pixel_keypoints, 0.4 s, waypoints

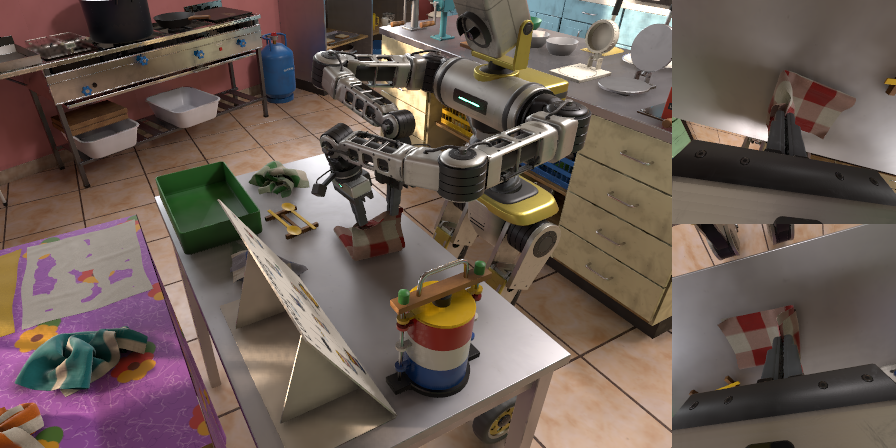R 137 -35 1214, -1 90 43, 45 39 -80, 3. L 60 -12 1184, 27 80 54, -44 -40 80, 2. Base. Camera 757, -4 -83 -56

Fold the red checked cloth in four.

R547402537545471527549473532 L502423536514484530519490525 B500500500
